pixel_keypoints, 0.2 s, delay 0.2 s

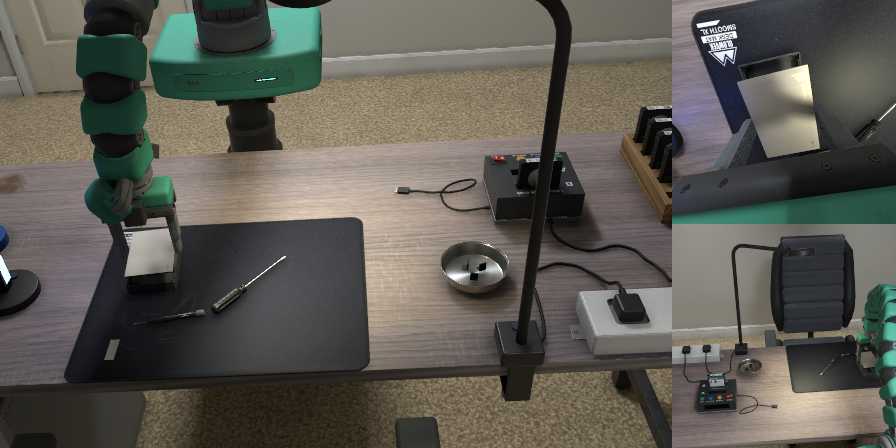R -302 37 1179, 7 78 62, 99 -11 3, 75. Camera 804, -6 -78 -62

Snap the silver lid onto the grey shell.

R296443502287535503339529501
